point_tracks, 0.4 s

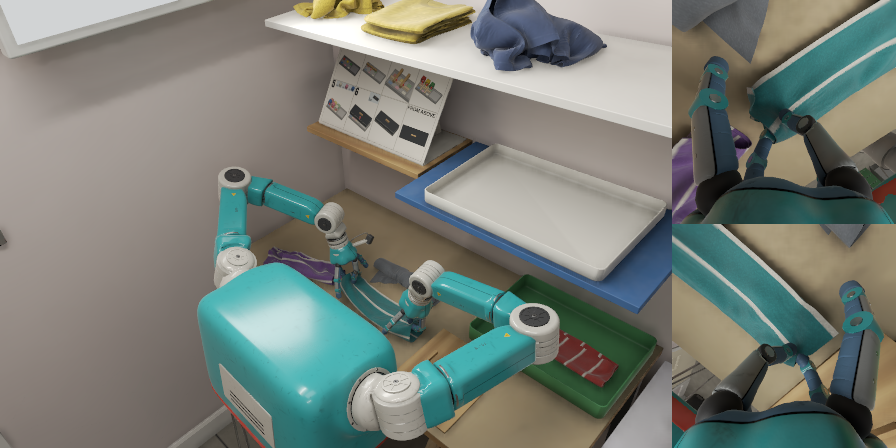R 194 255 1487, -12 58 80, 53 72 -45, 0, tips 0 11 117, 75 0 122, 0 24 121, -76 0 122. L 49 164 1629, 31 85 42, 78 3 -63, 0, tips 0 2 124, 75 0 122, 0 -12 125, -76 0 122. Base. Camera 1153, -8 -80 -59
0: (417.6, 296.5, 1.391)
1: (404.7, 314.6, 1.492)
2: (409.1, 320.6, 1.482)
3: (0.000, 0.011, 0.117)
4: (0.075, 0.000, 0.122)
5: (0.000, 0.024, 0.121)
6: (-0.076, 0.000, 0.122)
10: (339.0, 244.8, 1.579)
11: (354.3, 278.9, 1.623)
12: (348.8, 278.3, 1.636)
13: (0.000, 0.002, 0.124)
14: (0.075, 0.000, 0.122)
15: (0.000, -0.012, 0.125)
16: (-0.076, 0.000, 0.122)
base: (0.000, 0.000, 0.000)

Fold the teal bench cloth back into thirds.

0: (412.7, 299.1, 1.403)
1: (402.5, 320.7, 1.498)
2: (407.2, 326.2, 1.488)
3: (0.000, 0.016, 0.112)
4: (0.075, 0.000, 0.121)
5: (0.000, 0.009, 0.114)
10: (340.0, 250.4, 1.579)
11: (353.1, 284.3, 1.628)
12: (347.7, 283.2, 1.641)
13: (0.000, -0.019, 0.110)
15: (0.000, 0.017, 0.105)
